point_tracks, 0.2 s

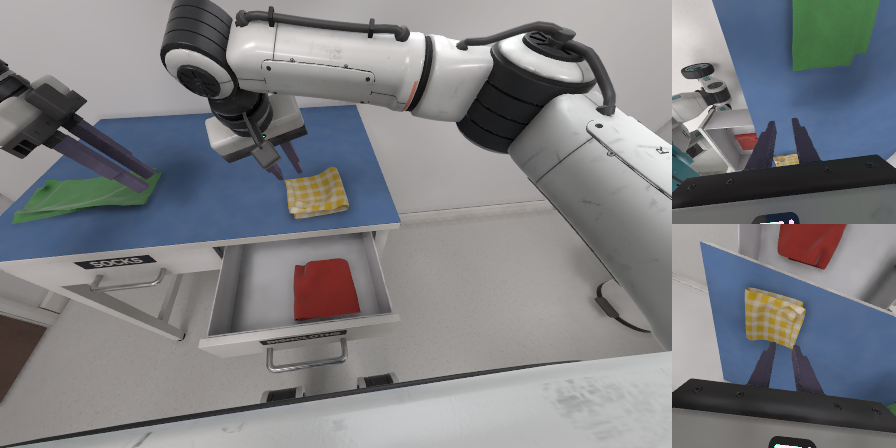R -99 -112 469, 10 20 98, -94 34 2, 30. L -370 -87 435, 42 50 76, -20 -77 61, 30. Base. Head -7 52. Camera 1147, 0 -62 -78
0: (263.3, 134.9, 0.352)
1: (298.3, 164.1, 0.469)
2: (275.4, 172.6, 0.470)
10: (55.8, 125.2, 0.344)
11: (144.6, 169.0, 0.451)
12: (136.1, 185.9, 0.420)
base: (0.000, 0.000, 0.000)
head: (-0.121, 0.900)

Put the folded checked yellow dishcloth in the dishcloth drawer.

0: (276.6, 125.6, 0.346)
1: (304.9, 160.7, 0.464)
2: (281.0, 167.4, 0.462)
10: (55.9, 125.3, 0.344)
11: (144.7, 169.1, 0.451)
12: (136.2, 185.9, 0.420)
head: (-0.119, 0.901)
